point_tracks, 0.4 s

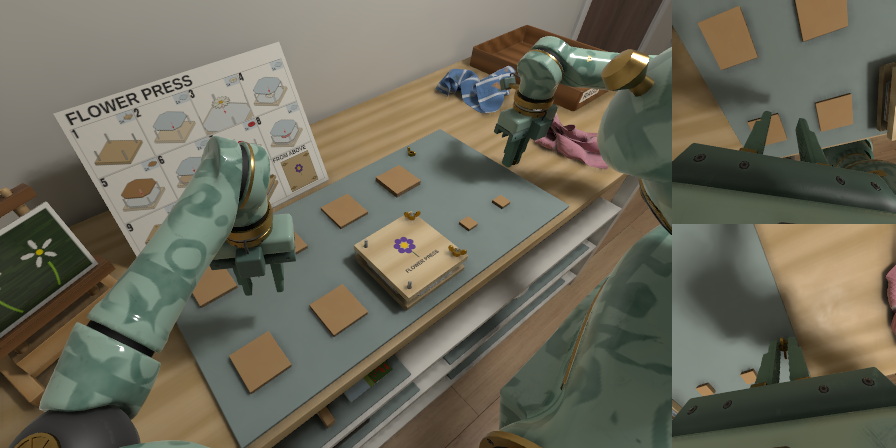R 379 -141 868, 3 69 72, 88 -36 31, 12. L -108 89 598, 3 69 73, 99 -10 5, 36. Base. Camera 595, -3 -69 -73
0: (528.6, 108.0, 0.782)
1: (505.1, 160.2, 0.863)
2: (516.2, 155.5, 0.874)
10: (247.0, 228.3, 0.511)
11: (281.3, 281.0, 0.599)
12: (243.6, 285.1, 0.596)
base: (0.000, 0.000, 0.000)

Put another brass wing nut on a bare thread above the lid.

0: (517.5, 95.4, 0.724)
1: (495.6, 151.3, 0.809)
2: (503.9, 148.6, 0.814)
10: (247.0, 228.3, 0.511)
11: (281.2, 280.9, 0.600)
12: (243.6, 285.1, 0.597)
